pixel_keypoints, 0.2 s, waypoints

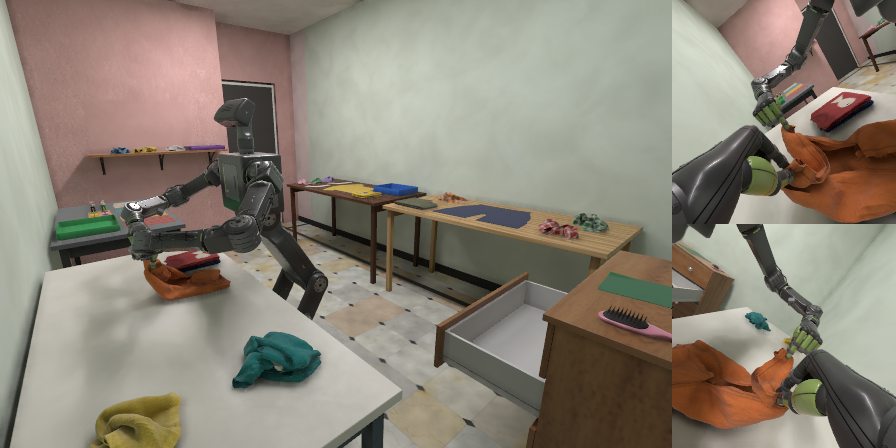R -725 110 1273, 31 95 -5, 52 -21 -83, 0, tips 11 44 125, 17 53 126, 7 45 63, -10 43 56, -22 42 51. L -645 142 1148, -19 77 61, 57 59 -58, 0, tips 15 -40 125, 16 -54 126, 6 -45 63, -10 -43 56, -22 -41 51. Base. Camera 1370, -2 -96 -27

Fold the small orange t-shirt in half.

R306497500314541500314540500t509540478i509459474m500500500r501500500l501499501 L311521500319562497316554503t505459476i509541475m500500500r500500500l501501500 B500500500
